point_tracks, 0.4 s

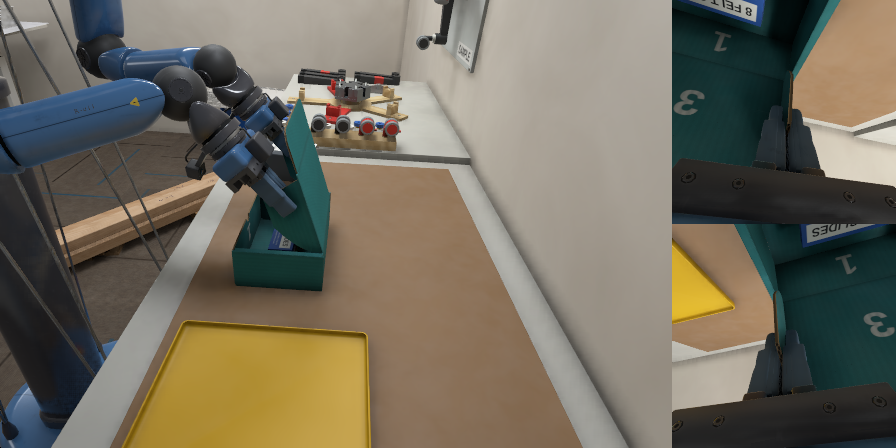R -79 -31 677, 63 68 36, 10 -54 84, 7. L -75 -138 851, 63 64 43, -6 -51 86, 7. Base. Camera 512, 5 -85 -53
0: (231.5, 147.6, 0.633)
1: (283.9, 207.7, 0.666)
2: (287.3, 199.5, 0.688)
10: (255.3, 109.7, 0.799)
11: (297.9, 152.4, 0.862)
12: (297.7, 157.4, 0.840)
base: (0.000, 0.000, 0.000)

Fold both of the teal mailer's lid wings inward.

0: (202.0, 187.1, 0.671)
1: (269.1, 223.5, 0.685)
2: (272.0, 216.6, 0.702)
10: (230.0, 142.4, 0.834)
11: (285.5, 166.4, 0.876)
12: (285.1, 170.0, 0.858)
